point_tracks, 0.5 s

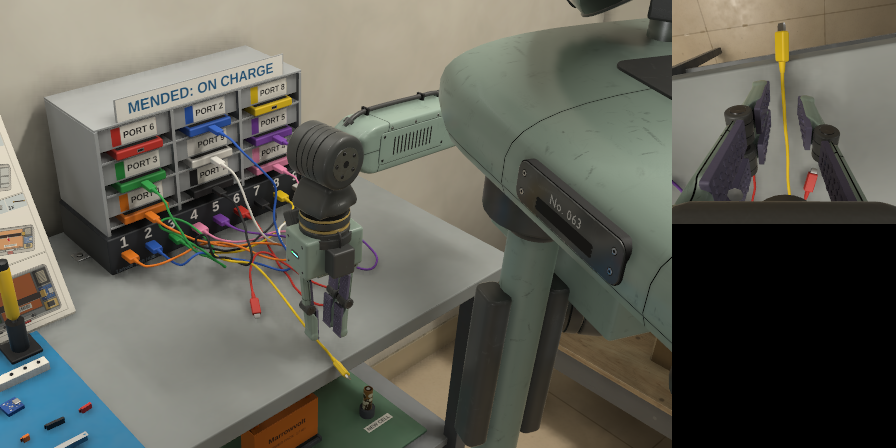R -17 130 1103, -2 86 51, -84 26 -47, 23. Base. Camera 737, 2 -85 -52
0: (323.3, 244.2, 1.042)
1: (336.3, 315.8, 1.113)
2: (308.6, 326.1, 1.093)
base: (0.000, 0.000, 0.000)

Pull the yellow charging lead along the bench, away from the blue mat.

0: (323.4, 265.9, 1.059)
1: (332.0, 335.6, 1.129)
2: (311.3, 343.6, 1.113)
